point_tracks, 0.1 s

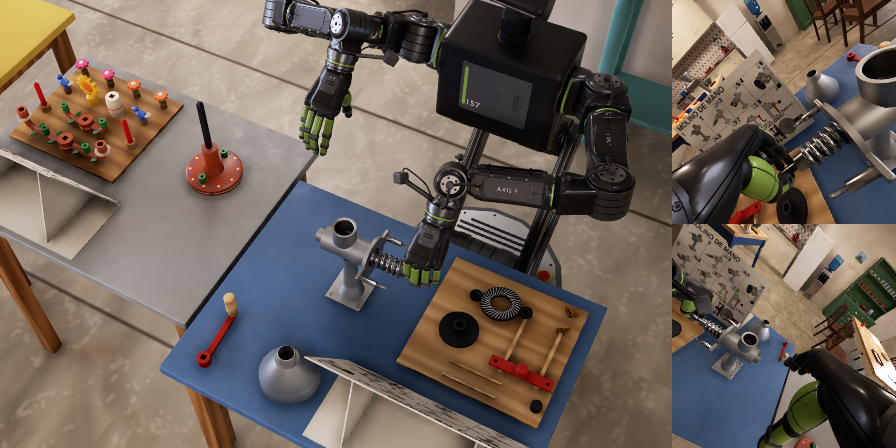R -3 -194 1819, 4 60 80, -49 70 -51, 96, tips 15 -12 123, 21 106 124, 4 106 125, -13 107 122, -28 104 102. L 169 101 1800, 4 60 80, 49 -71 51, 8, tips 15 -37 123, 21 -59 126, 4 -59 125, -13 -54 122, -27 -56 110. Base. Camera 2475, -3 -60 -80
0: (331.4, 88.4, 1.724)
1: (347.2, 112.4, 1.849)
2: (319.7, 148.5, 1.790)
3: (0.015, -0.012, 0.123)
4: (0.021, 0.106, 0.124)
5: (0.004, 0.106, 0.125)
6: (-0.013, 0.107, 0.122)
7: (-0.028, 0.104, 0.102)
10: (418.8, 237.8, 1.705)
11: (419.7, 267.1, 1.807)
12: (413.8, 276.9, 1.793)
13: (0.015, -0.037, 0.123)
14: (0.021, -0.059, 0.126)
15: (0.004, -0.059, 0.125)
16: (-0.013, -0.054, 0.122)
17: (-0.027, -0.056, 0.110)
base: (0.000, 0.000, 0.000)

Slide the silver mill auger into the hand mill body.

0: (331.3, 88.4, 1.724)
1: (347.1, 112.3, 1.849)
2: (319.6, 148.5, 1.790)
10: (413.4, 234.6, 1.708)
11: (413.7, 265.3, 1.808)
12: (409.4, 272.4, 1.798)
13: (0.016, -0.043, 0.121)
14: (0.021, -0.052, 0.124)
15: (0.004, -0.057, 0.124)
